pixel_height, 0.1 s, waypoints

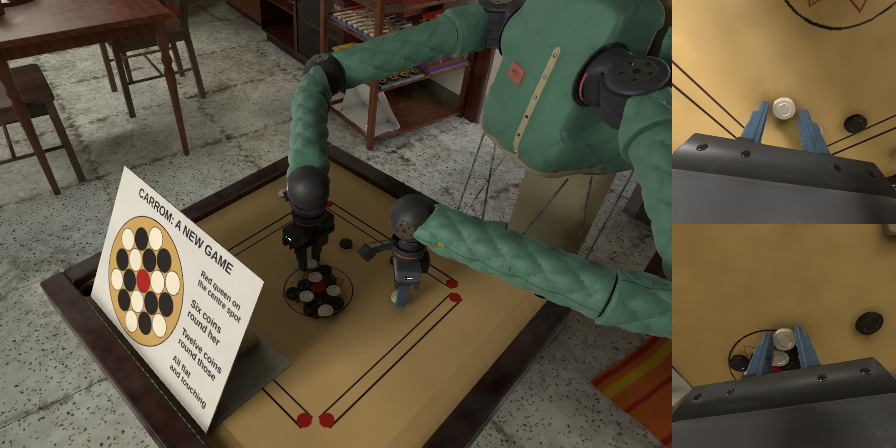R -44 801 781, -1 100 0, 70 0 71, 30. L 153 799 691, -1 100 0, 4 0 100, 42. Base. Camera 819, 1 66 75, 100 -2 0

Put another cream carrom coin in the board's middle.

R309262013500501500494 L399293014500501500500 B500500500
